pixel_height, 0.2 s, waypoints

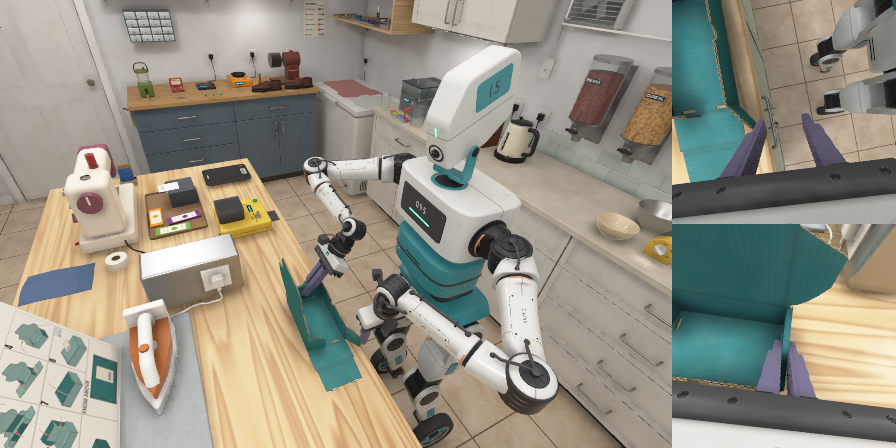R -68 836 769, -56 79 -25, -40 0 92, 9. L 140 835 606, -5 97 24, 92 -5 38, 56. Base. Camera 874, 2 59 80, 100 -4 0

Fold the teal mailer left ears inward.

R304289037500500500491 L360340033497498505501
